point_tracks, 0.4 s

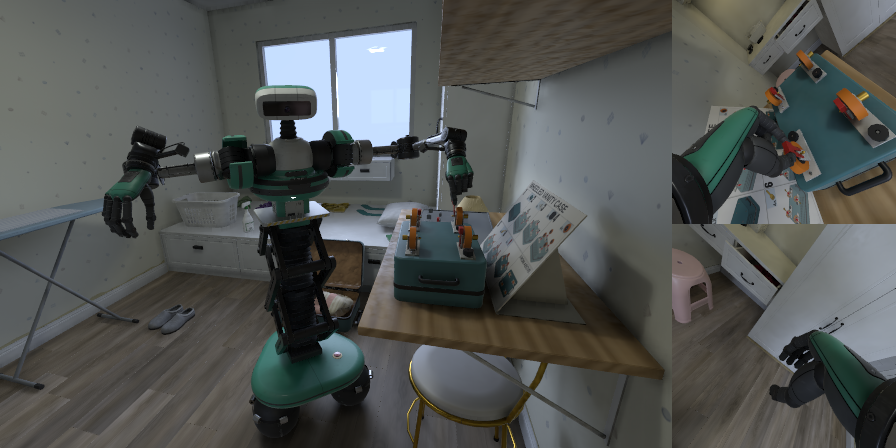R -457 10 755, 5 95 30, -18 30 -94, 42, tips 15 18 125, 21 75 125, 4 76 125, -12 76 122, -28 78 109. L 380 -77 1032, 14 96 26, 25 -29 92, 7, tips 16 -31 124, 15 -60 126, 7 -45 63, -10 -43 56, -22 -42 51. Base. Camera 1336, -4 -95 -30
0: (127.8, 176.4, 0.720)
1: (149.7, 223.3, 0.785)
2: (130.0, 231.7, 0.726)
3: (0.015, 0.018, 0.125)
4: (0.021, 0.075, 0.125)
5: (0.004, 0.076, 0.125)
6: (-0.012, 0.076, 0.122)
7: (-0.028, 0.078, 0.109)
10: (452.0, 161.3, 1.000)
11: (453.1, 198.1, 1.044)
12: (453.9, 199.9, 1.020)
13: (0.016, -0.031, 0.124)
14: (0.015, -0.060, 0.126)
15: (0.007, -0.045, 0.063)
16: (-0.010, -0.043, 0.056)
17: (-0.022, -0.042, 0.051)
base: (0.000, 0.000, 0.000)

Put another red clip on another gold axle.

0: (127.7, 176.4, 0.720)
1: (149.7, 223.3, 0.785)
2: (130.0, 231.7, 0.726)
3: (0.015, 0.019, 0.124)
10: (452.2, 164.5, 1.003)
11: (453.4, 201.3, 1.044)
12: (454.0, 202.7, 1.025)
13: (0.018, -0.049, 0.118)
14: (0.019, -0.041, 0.119)
16: (-0.011, -0.043, 0.056)
17: (-0.022, -0.042, 0.050)
